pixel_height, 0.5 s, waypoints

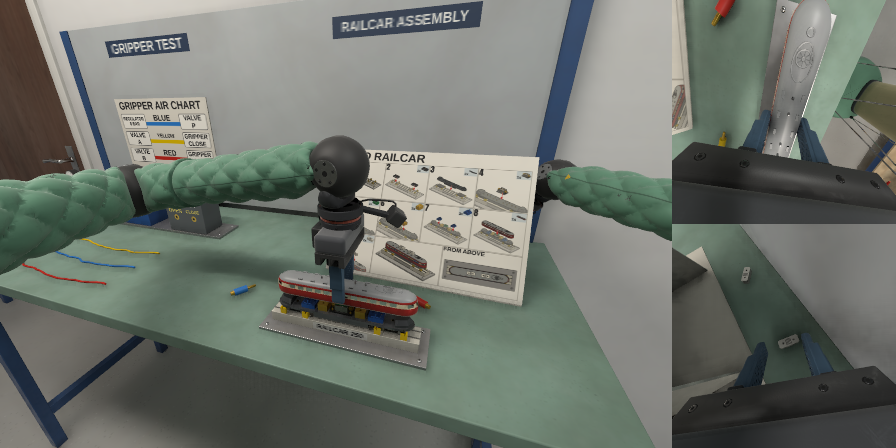R 377 356 754, -48 76 43, 66 0 75, 48. L 3 312 444, 1 100 0, -34 0 -94, 38. Base. Camera 405, -1 40 92, 100 3 0

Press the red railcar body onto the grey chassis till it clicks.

R480229049500500500500 L342296073499499499488
